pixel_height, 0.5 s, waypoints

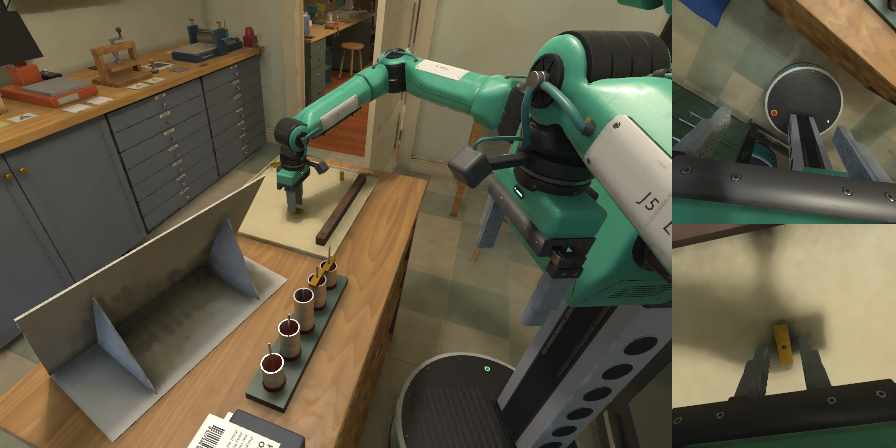R -97 579 859, 0 100 0, -36 0 -93, 32. L 204 284 295, 0 100 0, -7 0 100, 110. Base. Camera 614, 2 60 80, 100 -3 0

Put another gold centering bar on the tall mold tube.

R294206025500500500500 L507271330 B500500500
